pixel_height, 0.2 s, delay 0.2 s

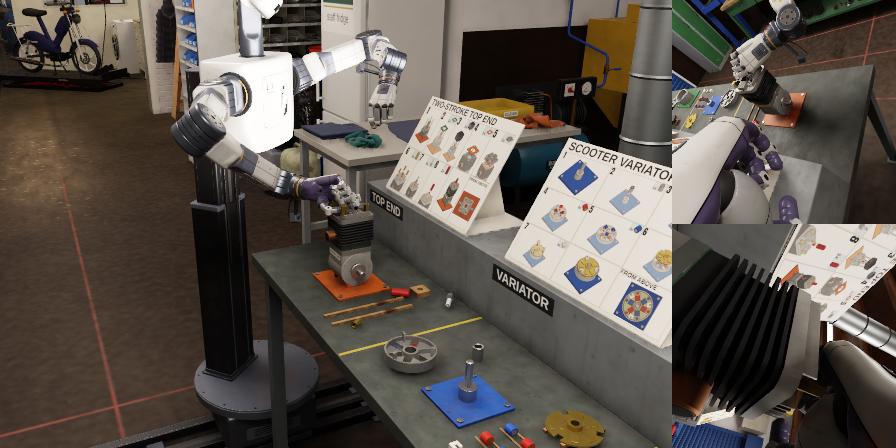R 22 557 1529, 40 14 -91, 91 -17 38, 13, tips 17 27 106, 17 66 108, 7 43 72, -10 40 64, -21 40 57. L 125 466 2007, -1 100 0, 36 0 93, 15, tips 17 -26 106, 17 -68 107, 7 -43 74, -10 -40 66, -22 -40 59. Base. Camera 787, 0 36 93, 100 1 0

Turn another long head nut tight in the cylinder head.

R346208229506494504499t500501500i500500500m499500502r500500502l500499503 L376128322500500500499t500500500i500500500m500500500r500500500l500500500 B500500500
